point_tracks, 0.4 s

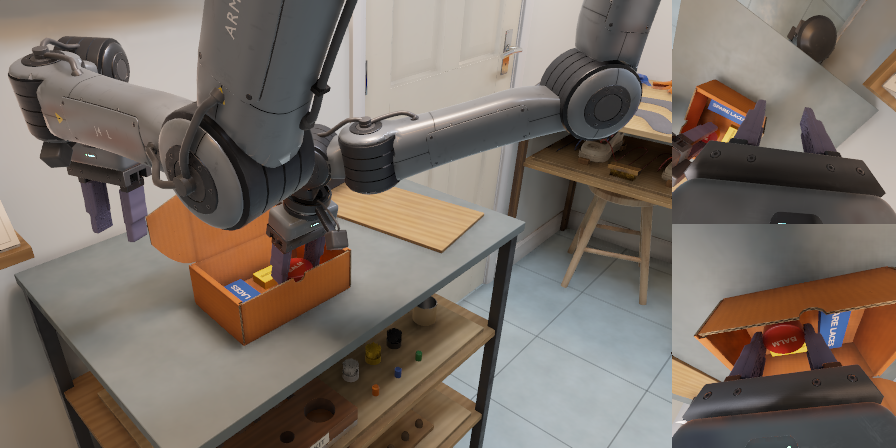R -63 68 861, -16 76 63, -74 34 -58, 54. L -293 2 739, -2 89 45, -92 -19 34, 50. Base. Camera 522, -2 -88 -48
0: (303.8, 206.9, 0.785)
1: (312.6, 257.4, 0.882)
2: (275.9, 275.4, 0.839)
10: (103.2, 139.1, 0.686)
11: (98.1, 219.7, 0.751)
12: (138.6, 229.8, 0.727)
base: (0.000, 0.000, 0.000)

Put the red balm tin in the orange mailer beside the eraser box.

0: (304.9, 224.9, 0.800)
1: (316.0, 271.2, 0.901)
2: (274.2, 292.5, 0.851)
10: (103.3, 139.1, 0.686)
11: (98.3, 219.7, 0.751)
12: (138.8, 229.8, 0.727)
